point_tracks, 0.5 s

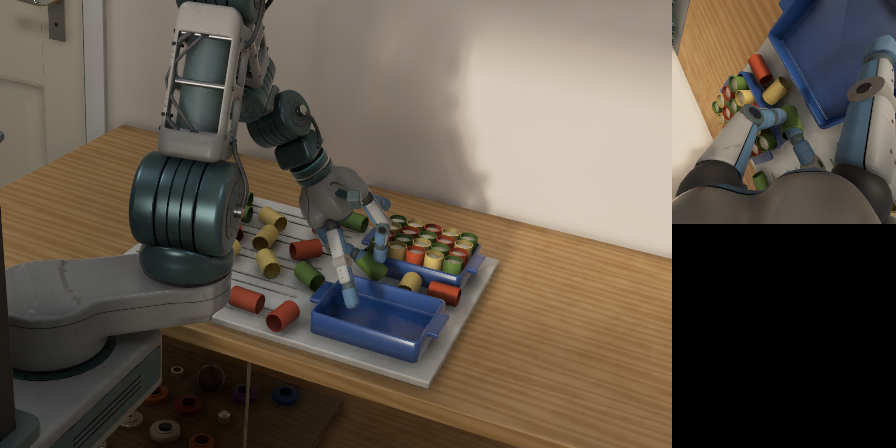R 55 47 1478, 52 74 42, -82 31 48, 0, tips 0 -8 157, 119 0 143, 0 10 157, -119 0 143. Base. Camera 764, 9 -89 -44
0: (330.0, 193.9, 1.428)
1: (376.8, 251.7, 1.474)
2: (365.8, 255.5, 1.483)
3: (0.000, -0.008, 0.157)
4: (0.119, 0.000, 0.143)
5: (0.000, 0.010, 0.157)
6: (-0.119, 0.000, 0.143)
base: (0.000, 0.000, 0.000)

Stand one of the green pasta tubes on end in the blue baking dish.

0: (344.3, 171.9, 1.399)
1: (376.4, 240.5, 1.447)
2: (364.6, 241.4, 1.457)
3: (0.000, -0.006, 0.156)
5: (0.000, 0.006, 0.155)
